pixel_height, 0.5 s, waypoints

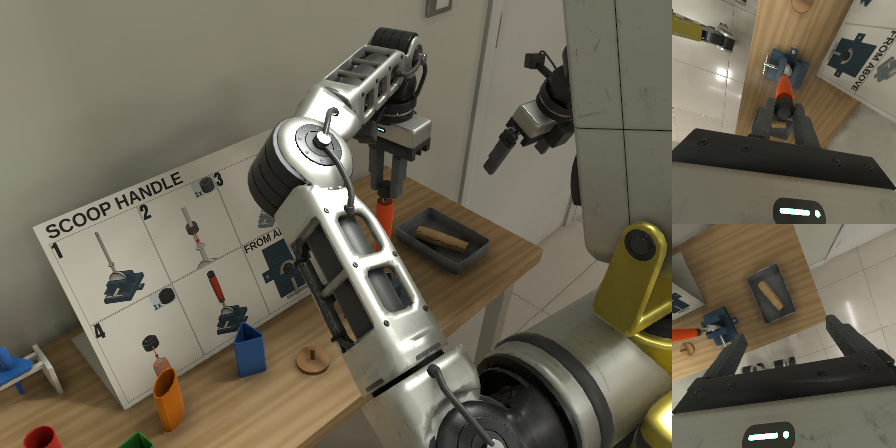R 305 515 863, -21 91 34, 84 -1 54, 110. L 79 509 764, 0 100 0, -77 0 64, 26. Base. Camera 769, 0 61 79, 100 0 0

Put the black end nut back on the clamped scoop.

R517154254 L385190249500500500489
